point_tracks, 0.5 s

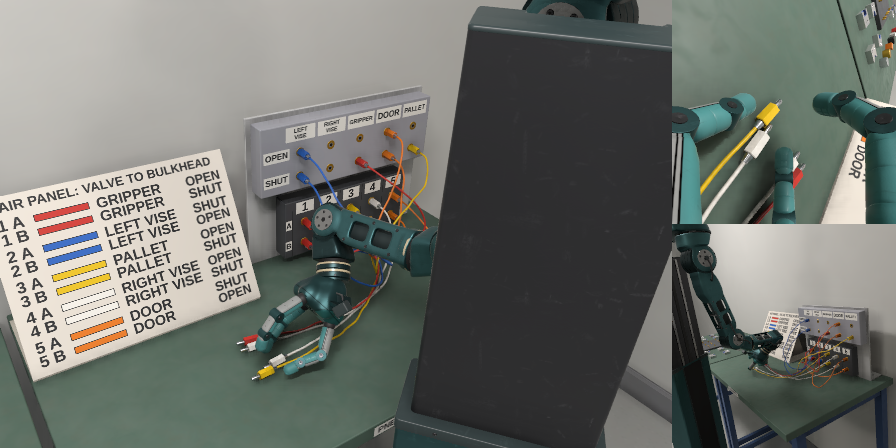R -102 213 1010, -66 72 -20, -75 -63 18, 58, tips 0 -36 153, 32 18 153, -34 20 153. Base. Camera 739, 5 -86 -50
0: (321.7, 296.7, 1.034)
1: (291.2, 366.5, 1.003)
2: (256.7, 334.9, 1.017)
3: (0.000, -0.036, 0.153)
4: (0.032, 0.018, 0.153)
5: (-0.034, 0.020, 0.153)
base: (0.000, 0.000, 0.000)

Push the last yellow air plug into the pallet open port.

0: (326.7, 294.3, 1.036)
1: (294.8, 362.7, 1.005)
2: (262.5, 332.5, 1.020)
3: (0.000, -0.035, 0.153)
4: (0.031, 0.017, 0.152)
5: (-0.031, 0.018, 0.152)
